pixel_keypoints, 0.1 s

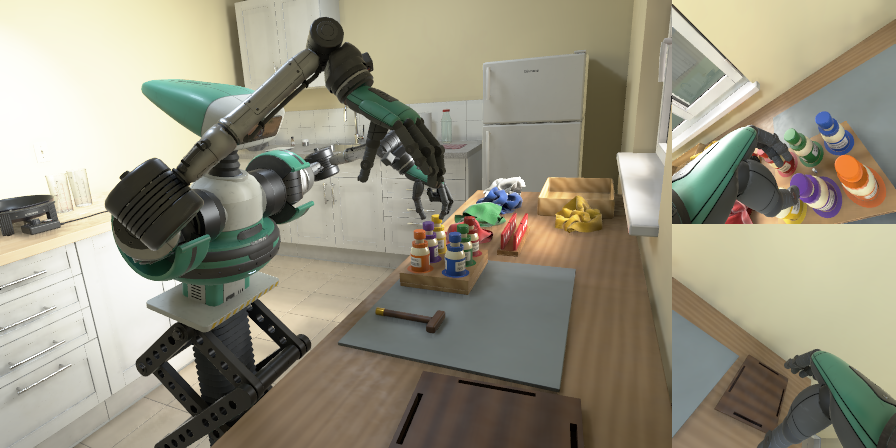R 95 -72 701, 7 96 28, 88 7 -47, 96, tips 15 -12 123, 21 106 124, 4 106 125, -13 107 122, -28 104 102. L 258 -26 1246, 13 96 24, -94 4 34, 33, tips 15 -23 124, 24 -71 126, 6 -71 125, -10 -40 66, -21 -40 59. Base. Camera 509, -8 -96 -27

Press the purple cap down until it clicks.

R558304500 L593423502590490500607487502t500500500i500500500m500500500r500500499l500501501 B500500500
